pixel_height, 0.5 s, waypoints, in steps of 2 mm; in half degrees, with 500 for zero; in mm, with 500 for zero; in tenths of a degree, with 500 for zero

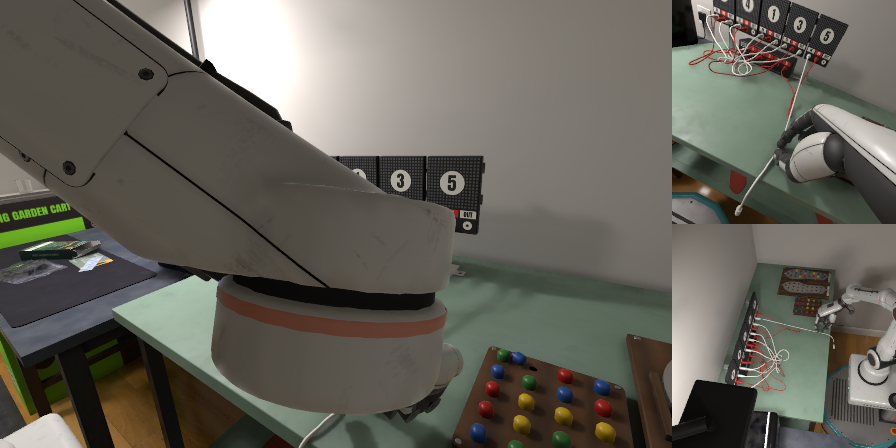R -3 295 284, -22 96 17, 57 -1 82, 0, tips 32 74 169, 32 105 181, 8 62 105, -14 57 94, -30 55 84. Base. Camera 1097, -2 28 96, 100 6 0

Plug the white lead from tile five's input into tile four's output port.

R345413399499500500500t499501500i498484497m500500500r500499499l500500500 B500500500
